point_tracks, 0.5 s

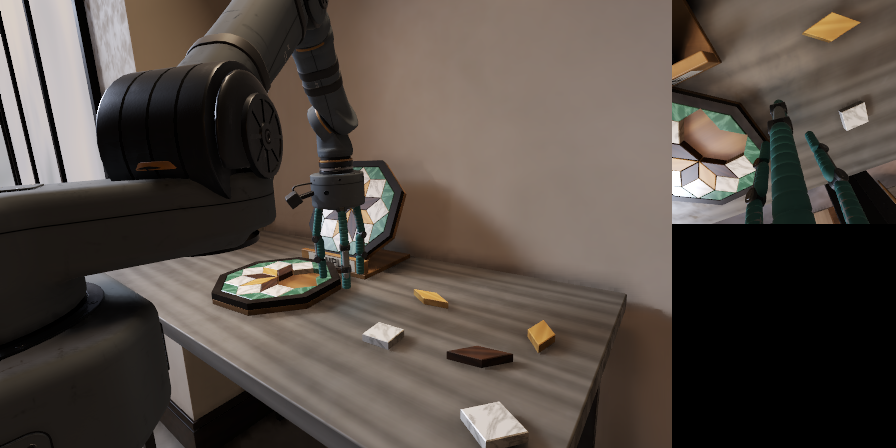R 14 98 735, 7 97 22, 92 3 -40, 72. Base. Camera 317, -6 -98 -21
0: (338.3, 212.9, 0.708)
1: (321.3, 270.7, 0.753)
2: (364.3, 274.4, 0.717)
base: (0.000, 0.000, 0.000)

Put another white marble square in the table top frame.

0: (364.9, 224.1, 0.613)
1: (345.3, 288.1, 0.663)
2: (392.9, 296.9, 0.614)
